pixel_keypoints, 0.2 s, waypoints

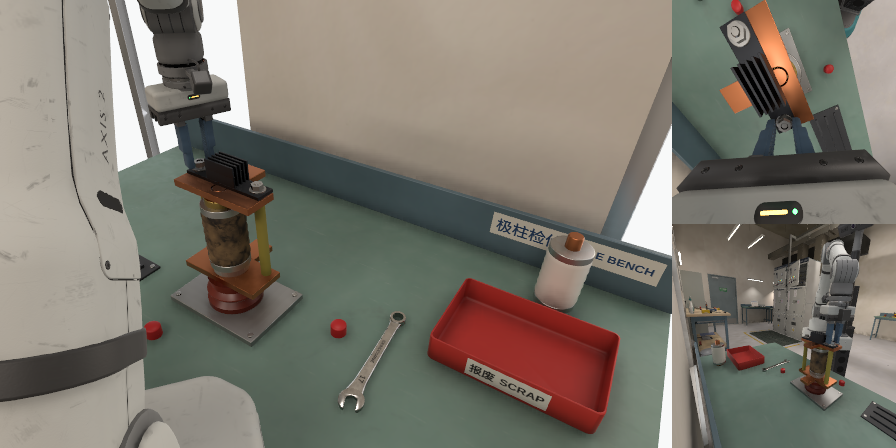R -221 -108 744, 0 83 56, -81 33 -49, 24. Base. Camera 594, 0 -83 -56

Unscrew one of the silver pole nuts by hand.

R350289500369398492358402508
